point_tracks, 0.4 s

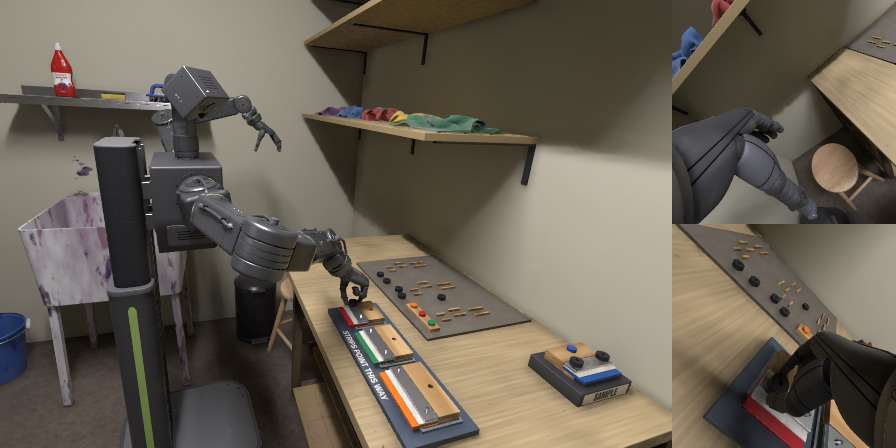R 47 210 984, -6 95 31, 93 -7 37, 15, tips 12 20 105, 12 59 105, 5 37 59, -8 35 53, -18 33 48. L -287 -314 1506, -6 95 31, -92 7 -39, 81, tips 13 10 103, 18 -89 104, 3 -90 105, -11 -90 102, -24 -88 86. Base. Camera 559, 6 -95 -31
0: (355.2, 259.2, 0.946)
1: (346.1, 300.2, 0.977)
2: (357.8, 298.3, 0.990)
3: (0.012, 0.020, 0.105)
4: (0.012, 0.059, 0.105)
5: (0.005, 0.037, 0.059)
6: (-0.008, 0.035, 0.053)
7: (-0.018, 0.033, 0.048)
10: (266.8, 118.7, 1.469)
11: (254.8, 148.2, 1.486)
12: (278.5, 148.4, 1.526)
13: (0.013, 0.010, 0.103)
14: (0.018, -0.089, 0.104)
15: (0.003, -0.090, 0.105)
16: (-0.011, -0.090, 0.102)
17: (-0.024, -0.088, 0.086)
base: (0.000, 0.000, 0.000)

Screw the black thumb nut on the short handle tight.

0: (355.4, 259.4, 0.947)
1: (348.0, 300.1, 0.979)
2: (356.2, 298.8, 0.989)
3: (-0.004, 0.028, 0.104)
4: (0.026, 0.051, 0.105)
10: (266.8, 118.7, 1.469)
11: (254.8, 148.2, 1.486)
12: (278.6, 148.4, 1.526)
